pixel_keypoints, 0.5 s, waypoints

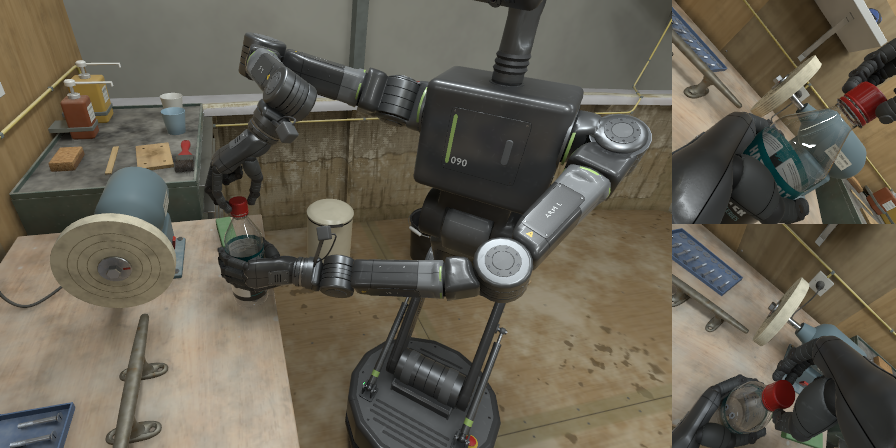R -184 -40 777, -4 82 57, -97 10 -21, 30, tips 7 23 123, 25 66 126, 6 70 125, -10 43 56, -22 42 51. L -206 49 860, -71 -42 57, 70 -36 61, 58, tips 16 -5 124, 21 -80 125, 4 -74 125, -13 -76 122, -28 -89 108. Camera 1535, 4 -83 -56

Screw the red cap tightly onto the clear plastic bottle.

R395361484423447497380457474t508486501i499519499m500514500r500496507l501498506 L439577496425520509378553481t500519499i500475500m500468501r500473500l500485494
